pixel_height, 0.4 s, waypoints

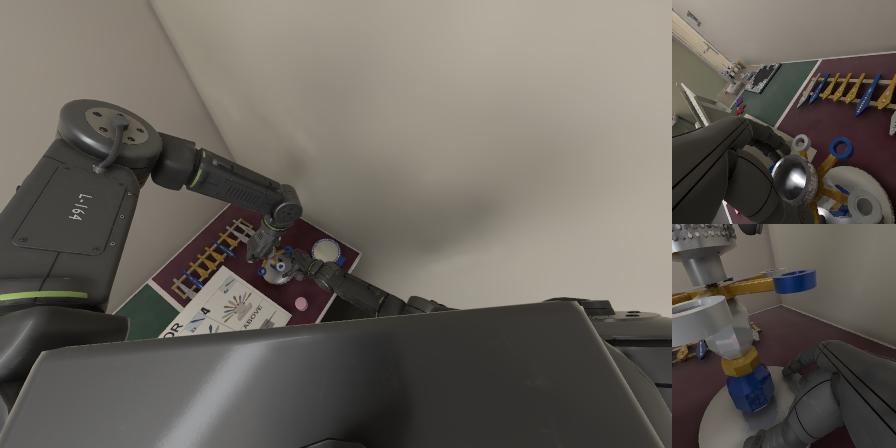R -177 755 257, -76 64 -12, -16 0 99, 48, tips 18 -2 105, 16 81 106, 6 38 53, -8 36 47, -18 35 43. L -204 609 251, 0 100 1, 83 -1 56, 55, tips 12 -5 105, 21 -73 106, 5 -72 106, -8 -34 50, -18 -34 45. Base. Head -5 61. Camera 781, 0 87 48, 100 0 0

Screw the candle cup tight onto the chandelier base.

R285264021499500499485t495515501i498485501m500500500r500499500l500500500 L266249171499379499500t501499500i499499499m500499499r500500505l500500504 B500500500
